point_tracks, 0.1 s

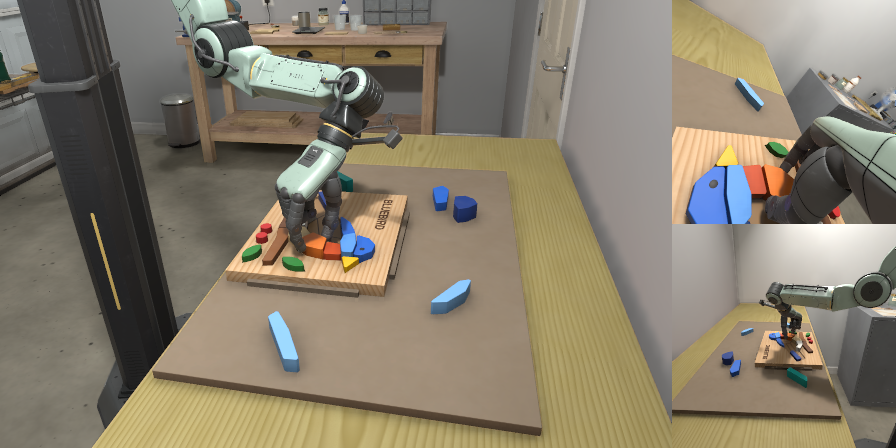R -41 24 917, 1 90 45, -77 29 -57, 22, tips 20 27 149, 20 82 150, 8 54 76, -13 51 68. Base. Camera 509, -4 -88 -47
0: (309.4, 172.3, 0.864)
1: (321.0, 233.2, 0.929)
2: (301.9, 240.7, 0.905)
3: (0.020, 0.027, 0.149)
4: (0.020, 0.082, 0.150)
5: (0.008, 0.054, 0.076)
6: (-0.013, 0.051, 0.068)
base: (0.000, 0.000, 0.000)

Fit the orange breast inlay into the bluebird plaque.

0: (308.9, 172.9, 0.863)
1: (317.3, 235.2, 0.924)
2: (305.0, 240.0, 0.909)
3: (0.022, 0.038, 0.147)
4: (0.022, 0.071, 0.148)
6: (-0.013, 0.052, 0.068)
